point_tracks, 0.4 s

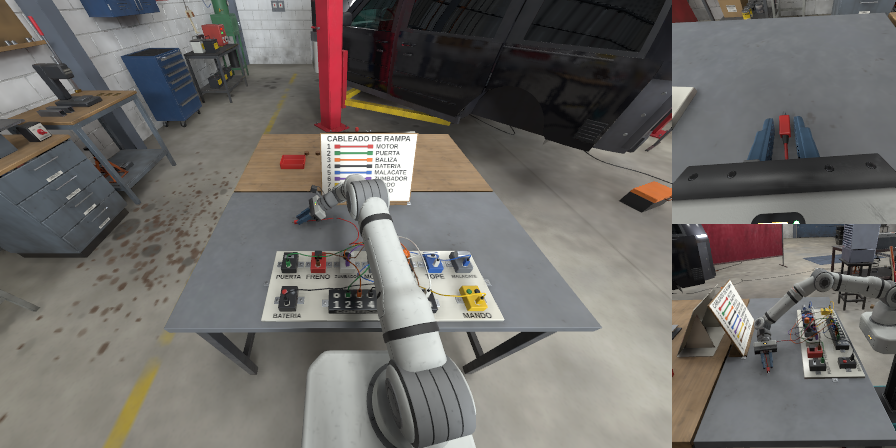R -161 -21 993, -83 49 28, -17 -70 69, 24. Base. Head 0 46. Camera 1561, 0 -70 -72
0: (320.6, 204.4, 0.958)
1: (299.0, 221.7, 0.977)
2: (298.4, 214.9, 1.008)
base: (0.000, 0.000, 0.000)
head: (-0.001, 0.801)

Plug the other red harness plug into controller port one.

0: (320.3, 205.3, 0.962)
1: (298.8, 222.4, 0.981)
2: (298.2, 215.6, 1.012)
